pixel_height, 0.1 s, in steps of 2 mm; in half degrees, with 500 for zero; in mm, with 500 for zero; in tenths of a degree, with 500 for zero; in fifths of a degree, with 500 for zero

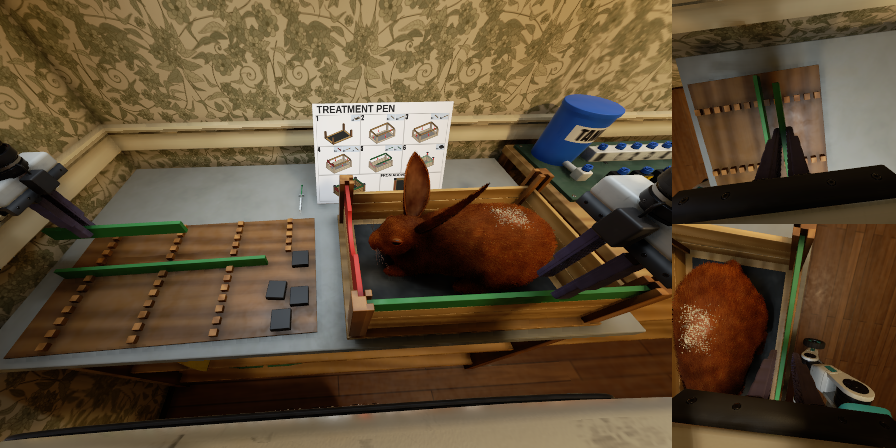R 358 338 163, -1 100 0, 5 0 -100, 26. L -584 408 326, -1 100 1, -8 -1 100, 9. Base. Head -3 50. Camera 1340, 0 77 64, 100 0 0

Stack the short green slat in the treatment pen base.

R569263521500500500500 L096221481499500499491 B500500500 E500499
